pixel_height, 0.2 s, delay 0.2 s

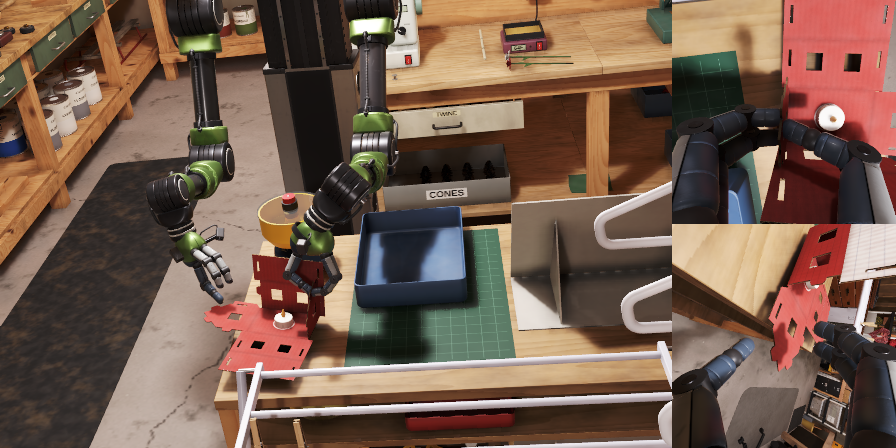R -386 1009 1618, 52 56 -64, 34 -83 -45, 60, tips 0 -39 145, 12 38 147, -12 38 147. L -179 981 1504, -12 93 -35, -95 -1 30, 0, tips 0 5 129, 12 -10 127, -12 -7 130. Base. Camera 1078, -6 48 88, 99 13 0

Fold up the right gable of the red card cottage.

R217289054502523503500t500500500i500500501m500500501 L308296087500521503500t500490495i500510493m500513490 B500500500
